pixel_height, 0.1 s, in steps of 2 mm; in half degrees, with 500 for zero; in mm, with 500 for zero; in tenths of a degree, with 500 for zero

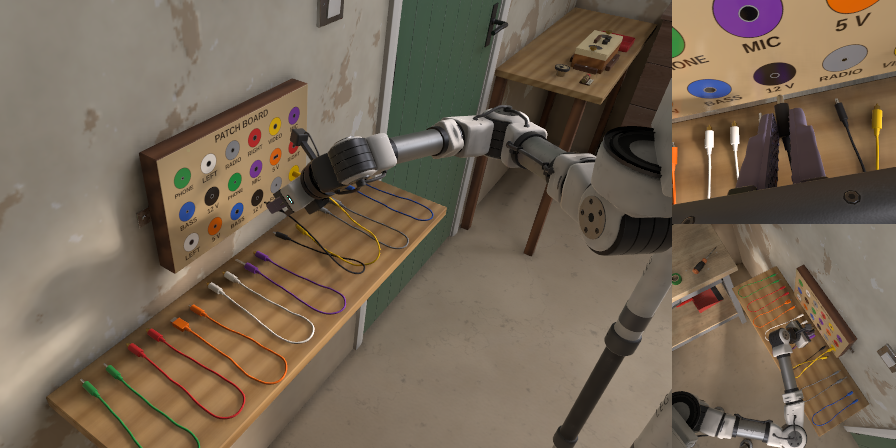R -82 617 866, -59 70 40, 56 0 83, 11. Base. Camera 1608, 3 61 80, 100 -5 0

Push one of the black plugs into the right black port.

R273200497500500500489 B500500500
